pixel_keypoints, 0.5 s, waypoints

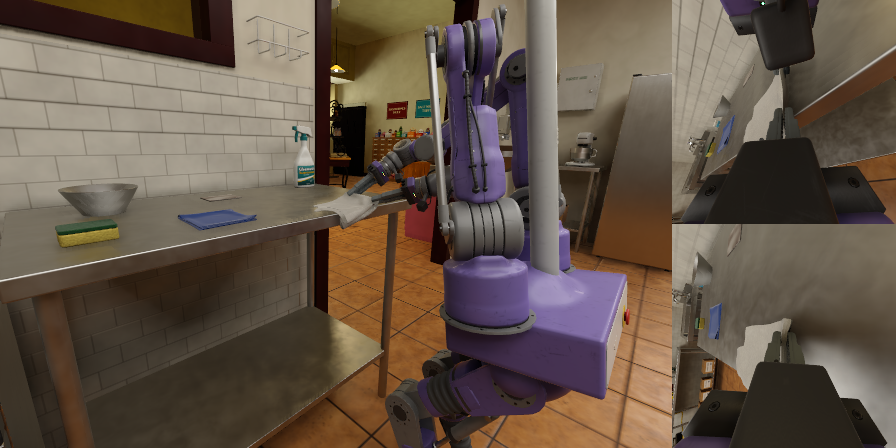R 56 -104 1108, -79 62 1, 48 59 65, 9. L 131 -78 1030, -87 20 46, 48 59 65, 3. Camera 1102, 2 -97 -25

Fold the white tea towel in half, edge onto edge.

R543424503513449499518460505 L576449503541468507537457499
